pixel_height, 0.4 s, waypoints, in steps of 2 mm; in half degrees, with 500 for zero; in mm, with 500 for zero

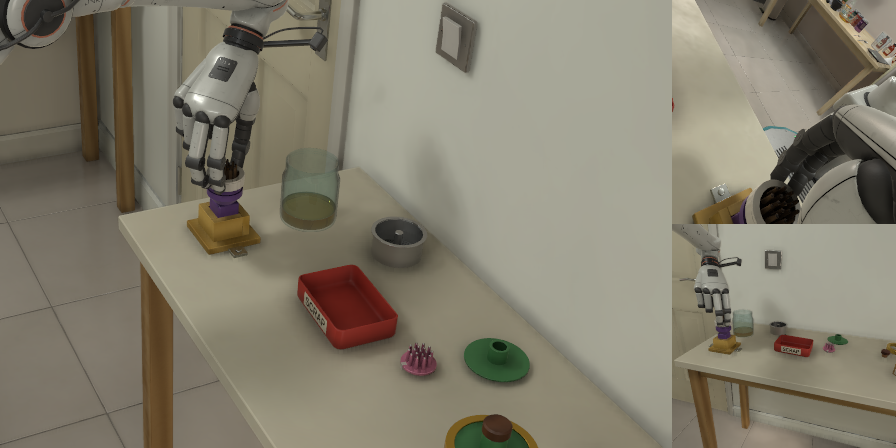R -106 827 1433, 0 100 0, -42 0 -91, 54, tips 22 29 177, 34 104 178, 9 103 178, -14 57 90, -30 56 80. Camera 1751, 5 54 84, 100 -9 0

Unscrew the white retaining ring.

R224169462501410499485t501515497i499491498m500492498r500501493l500502495
